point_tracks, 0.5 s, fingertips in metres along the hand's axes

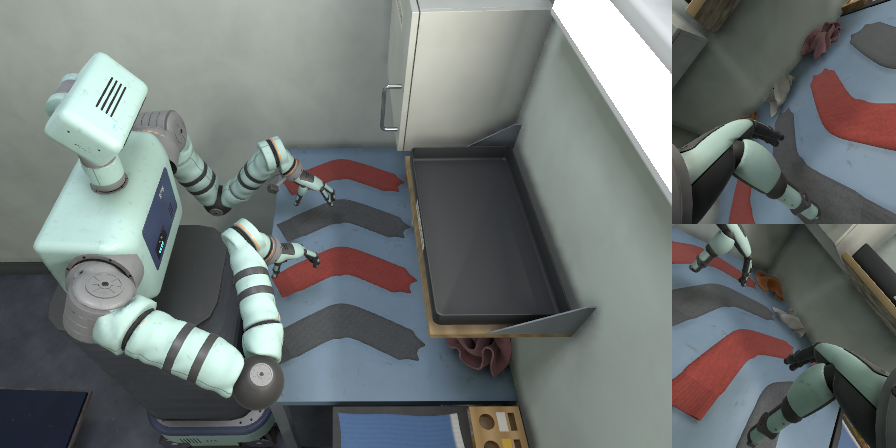R -101 107 1091, 3 64 77, 93 -31 22, 81, tips 13 -10 103, 18 89 104, 3 90 105. L -62 -60 1278, 2 64 77, -100 2 1, 81, tips 13 10 103, 18 -89 104, 3 -90 105. Base. Camera 1072, -2 -63 -77
0: (288.1, 237.0, 0.999)
1: (273.7, 274.1, 1.080)
2: (312.9, 260.5, 1.102)
3 thumb: (0.013, -0.010, 0.103)
4 index: (0.018, 0.089, 0.104)
5 middle: (0.003, 0.090, 0.105)
10: (310.5, 171.2, 1.185)
11: (295.4, 202.1, 1.278)
12: (330.7, 201.5, 1.277)
13 thumb: (0.013, 0.010, 0.103)
14 index: (0.018, -0.089, 0.104)
15 middle: (0.003, -0.090, 0.105)
base: (0.000, 0.000, 0.000)

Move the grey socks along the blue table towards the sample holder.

0: (288.0, 237.1, 0.999)
1: (273.6, 274.2, 1.080)
2: (312.8, 260.7, 1.102)
10: (333.3, 176.0, 1.207)
11: (318.7, 204.4, 1.304)
12: (349.9, 206.9, 1.295)
13 thumb: (0.013, 0.001, 0.104)
14 index: (0.018, -0.080, 0.105)
15 middle: (0.003, -0.080, 0.105)
